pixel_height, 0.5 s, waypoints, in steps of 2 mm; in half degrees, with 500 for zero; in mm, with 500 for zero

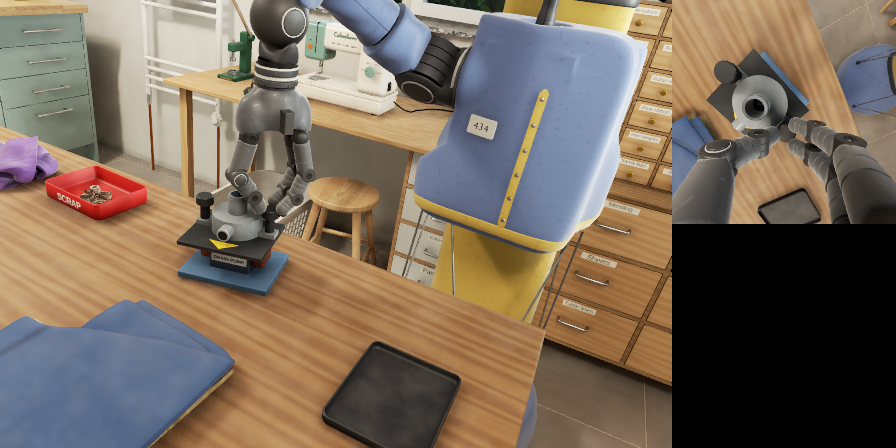R -64 344 713, 0 100 1, 86 0 51, 10, tips 0 -17 177, 15 15 178, -15 16 179. Camera 1285, 5 46 88, 99 -11 0

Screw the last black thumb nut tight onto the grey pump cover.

R268200469499612502498t500501499i500500500m500495498
